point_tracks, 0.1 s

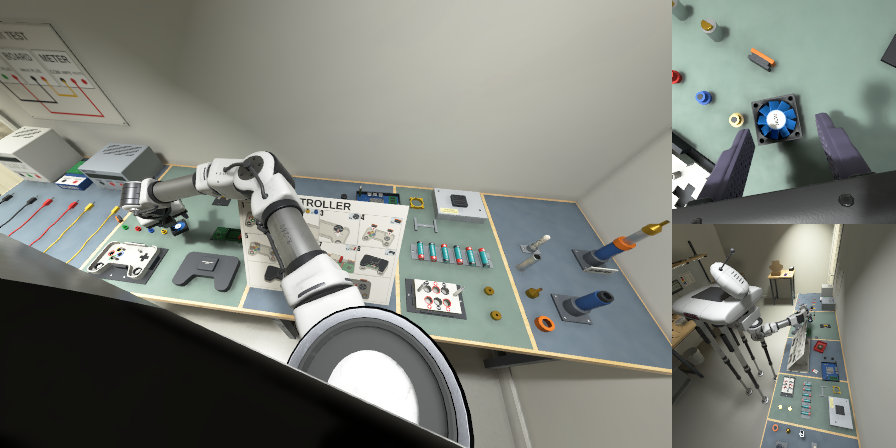R -541 -14 751, -29 22 93, 80 -48 36, 56. Base. Head 21 54. Camera 659, 0 -59 -80
0: (157.7, 208.7, 0.639)
1: (161.5, 224.2, 0.737)
2: (185.6, 213.5, 0.765)
base: (0.000, 0.000, 0.000)
head: (0.358, 0.934)

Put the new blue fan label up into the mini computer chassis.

0: (155.1, 212.1, 0.642)
1: (159.5, 226.8, 0.741)
2: (183.6, 216.2, 0.768)
